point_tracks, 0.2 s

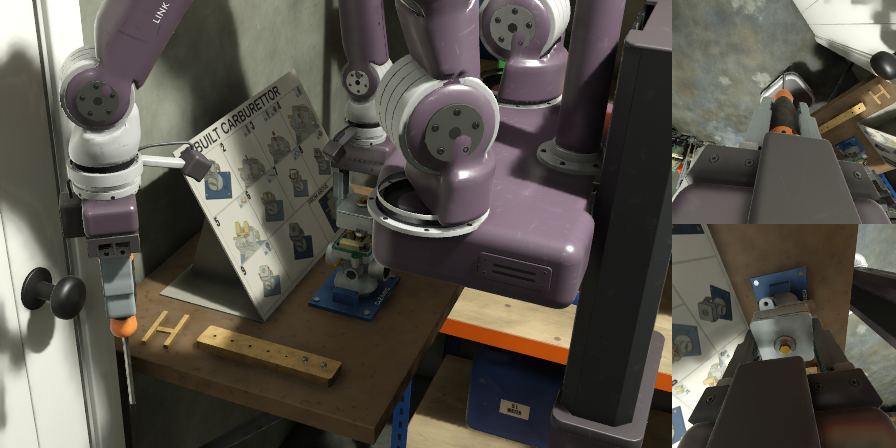R 44 -25 1504, -2 88 48, 92 20 -34, 66. L -222 72 961, -2 88 48, -24 -47 85, 32. Base. Camera 852, 3 -88 -48
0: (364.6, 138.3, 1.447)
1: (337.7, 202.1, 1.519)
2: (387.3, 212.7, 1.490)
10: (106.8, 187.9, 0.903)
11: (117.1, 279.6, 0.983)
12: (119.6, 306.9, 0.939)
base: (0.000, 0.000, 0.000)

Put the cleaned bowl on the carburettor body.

0: (364.8, 138.1, 1.447)
1: (339.0, 202.1, 1.519)
2: (386.2, 212.3, 1.491)
10: (107.3, 187.3, 0.904)
11: (117.7, 281.3, 0.980)
12: (119.8, 303.8, 0.943)
